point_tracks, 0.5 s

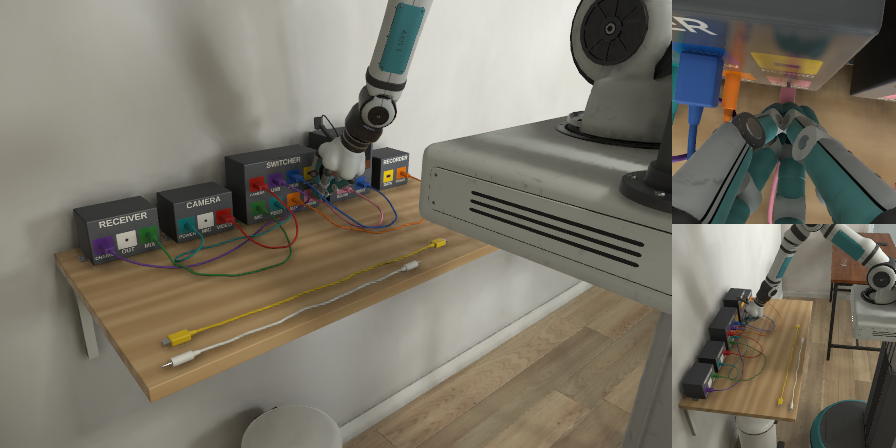R -34 -71 1138, -45 62 64, 87 47 15, 4, tips 0 -8 149, 7 -3 151, 13 4 152, 4 7 149, -3 2 148. Base. Camera 1336, 1 -93 -38
0: (344.7, 152.7, 1.062)
1: (315.2, 188.5, 1.137)
2: (324.5, 193.6, 1.140)
3: (0.000, -0.008, 0.149)
4: (0.007, -0.003, 0.151)
5: (0.013, 0.004, 0.152)
6: (0.004, 0.007, 0.149)
7: (-0.003, 0.002, 0.148)
base: (0.000, 0.000, 0.000)

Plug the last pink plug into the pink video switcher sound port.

0: (342.5, 152.3, 1.068)
1: (306.8, 184.1, 1.140)
2: (328.5, 196.1, 1.149)
3: (0.000, 0.015, 0.135)
4: (-0.023, 0.009, 0.131)
5: (-0.013, -0.022, 0.130)
6: (0.017, -0.020, 0.130)
7: (0.023, 0.008, 0.131)
